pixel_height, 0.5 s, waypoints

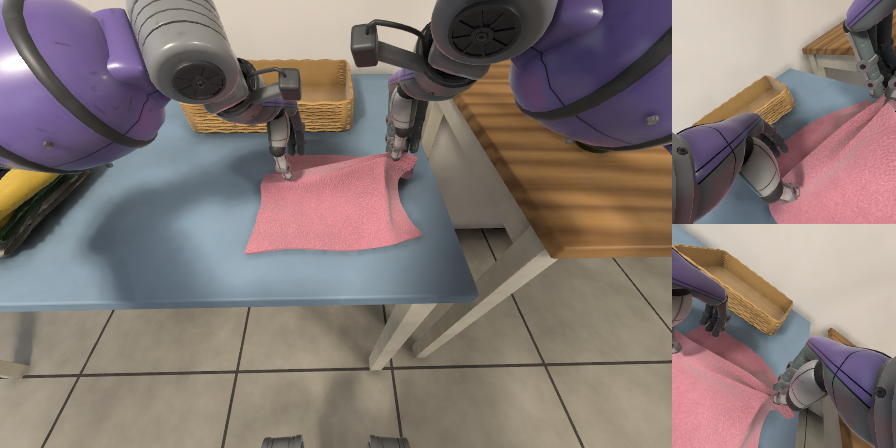R 88 226 322, 0 100 0, 1 0 100, 0, tips 16 36 125, 22 49 125, 2 47 124, -12 47 122. L -72 266 344, 11 99 -2, -15 0 -99, 47, tips 15 -15 124, 21 -77 125, 4 -78 125, -13 -79 121. Base. Head 0 52. Camera 326, 0 79 62, 100 0 0

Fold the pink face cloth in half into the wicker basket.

R395146100t504538481i496478489m503492495r500501500 L296171033500500500499t500500500i500500500m500500500r500500500 B500500500
